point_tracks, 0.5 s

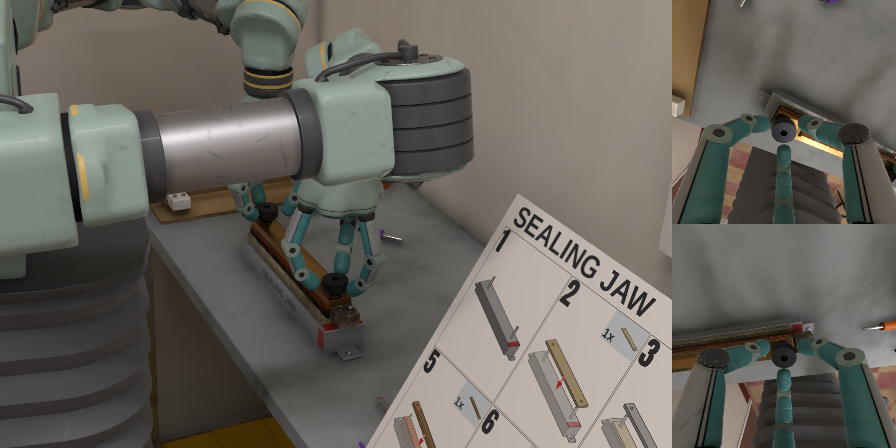R 0 57 1255, -5 89 45, -23 42 -88, 37, tips 0 -27 146, 23 13 146, -23 13 146. L -88 -26 1414, -4 90 44, 99 9 -10, 37, tips 0 27 146, 22 -13 146, -23 -13 146. Base. Camera 688, 4 -90 -44
0: (340.5, 176.5, 1.201)
1: (340.9, 262.7, 1.280)
2: (329.3, 286.3, 1.230)
3: (0.000, -0.027, 0.146)
4: (0.023, 0.013, 0.146)
5: (-0.023, 0.013, 0.146)
10: (266.9, 112.9, 1.361)
11: (287.7, 204.5, 1.411)
12: (243.4, 200.3, 1.417)
13: (0.000, 0.027, 0.146)
14: (0.022, -0.013, 0.146)
15: (-0.023, -0.013, 0.146)
base: (0.000, 0.000, 0.000)

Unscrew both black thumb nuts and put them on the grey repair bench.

0: (340.3, 176.6, 1.202)
1: (360.5, 275.4, 1.256)
2: (309.4, 273.8, 1.254)
10: (267.1, 112.6, 1.360)
11: (267.1, 211.9, 1.388)
12: (264.1, 192.4, 1.439)
14: (0.023, -0.013, 0.146)
15: (-0.024, -0.013, 0.146)
